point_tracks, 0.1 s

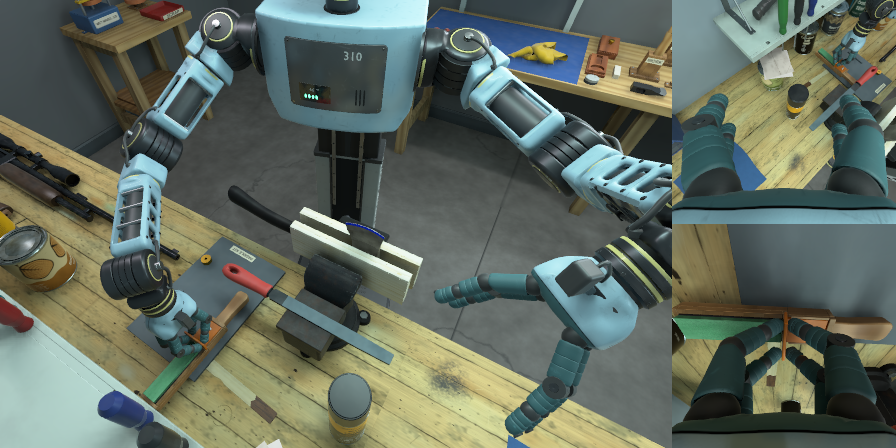R -285 229 712, 14 68 72, 47 -68 56, 2, tips 19 -8 131, 19 11 131, -19 9 131, -19 -10 131. L 153 131 365, -71 60 38, -31 -74 60, 112, tips 19 66 131, 19 -66 131, -19 -66 131, -19 66 131. Base. Camera 753, 0 -64 -77
0: (163.5, 306.5, 0.626)
1: (188.6, 342.3, 0.706)
2: (196.3, 332.7, 0.718)
3: (0.019, -0.008, 0.131)
4: (0.019, 0.011, 0.131)
5: (-0.019, 0.009, 0.131)
6: (-0.019, -0.010, 0.131)
10: (599.8, 288.8, 0.320)
11: (452.0, 295.8, 0.404)
12: (524.8, 419.8, 0.325)
13: (0.019, 0.066, 0.131)
14: (0.019, -0.066, 0.131)
15: (-0.019, -0.066, 0.131)
16: (-0.019, 0.066, 0.131)
base: (0.000, 0.000, 0.000)

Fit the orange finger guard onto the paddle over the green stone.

0: (163.6, 306.5, 0.626)
1: (186.6, 344.9, 0.703)
2: (198.4, 330.3, 0.722)
3: (0.019, -0.016, 0.131)
4: (0.019, 0.017, 0.131)
5: (-0.019, 0.016, 0.131)
6: (-0.019, -0.017, 0.131)
10: (599.6, 288.8, 0.320)
11: (451.8, 295.8, 0.404)
12: (524.5, 419.9, 0.325)
